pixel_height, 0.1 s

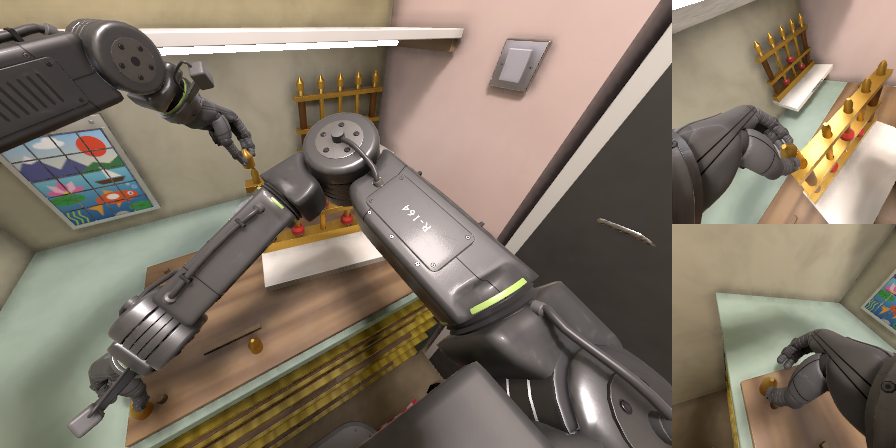R -313 421 76, -10 94 -33, -95 0 31, 34, tips 13 16 104, 20 63 105, 5 63 105, -8 34 56, -18 32 50. L -176 192 413, 34 94 -2, -5 0 -100, 18, tips 13 -23 105, 19 -53 105, 5 -53 104, -8 -35 47, -18 -35 43. Base. Camera 490, 0 67 74, 100 0 0

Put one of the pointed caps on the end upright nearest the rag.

R127397069500500500501t500500500m500500500r500500500l499500500 L249155296500500500485t500489497i499506498m501505498r500500500l500500500 B500500500
